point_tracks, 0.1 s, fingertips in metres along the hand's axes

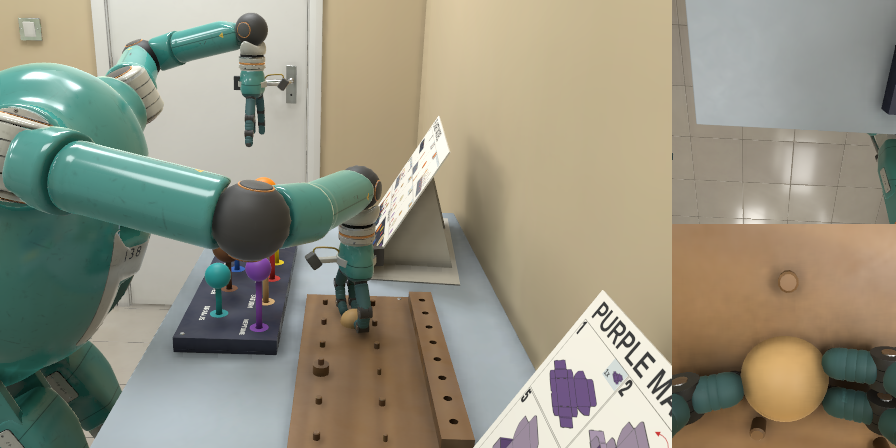R 31 166 1094, -2 95 31, -24 -31 92, 39, tips 0 -29 130, 12 27 131, -12 27 131. L -194 -211 1516, -3 95 32, -1 32 -95, 126, tips 0 75 145, 12 -74 147, -12 -74 147. Base. Camera 508, 3 -95 -32
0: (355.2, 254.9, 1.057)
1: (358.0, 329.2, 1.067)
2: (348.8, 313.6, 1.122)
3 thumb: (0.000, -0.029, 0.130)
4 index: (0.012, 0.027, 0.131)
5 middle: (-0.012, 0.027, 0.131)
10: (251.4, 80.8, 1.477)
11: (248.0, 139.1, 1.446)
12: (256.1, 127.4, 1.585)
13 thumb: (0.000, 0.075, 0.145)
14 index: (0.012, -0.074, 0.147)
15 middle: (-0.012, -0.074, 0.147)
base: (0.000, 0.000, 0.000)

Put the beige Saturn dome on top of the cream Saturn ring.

0: (355.5, 252.1, 1.055)
1: (356.8, 324.4, 1.073)
2: (350.0, 312.9, 1.113)
3 thumb: (0.000, -0.016, 0.125)
4 index: (0.012, 0.017, 0.127)
5 middle: (-0.012, 0.016, 0.127)
10: (251.6, 80.8, 1.477)
11: (248.2, 139.1, 1.446)
12: (256.3, 127.3, 1.585)
